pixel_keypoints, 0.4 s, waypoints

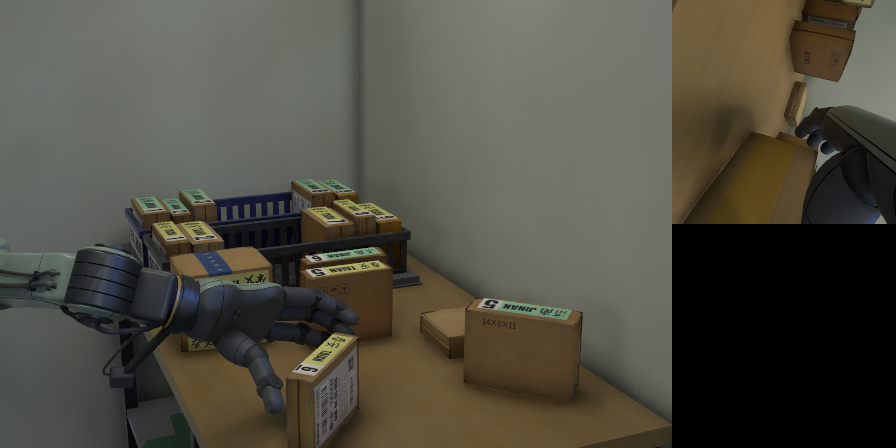R -22 174 1039, 82 53 -21, 38 -24 89, 115, tips 20 -37 133, 28 149 133, 5 149 134, -16 149 130. Base. Camera 521, -1 -96 -27

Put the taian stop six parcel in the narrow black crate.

R422579473455746495504676495t500500500i500500500m500500500r500500500 B500500500
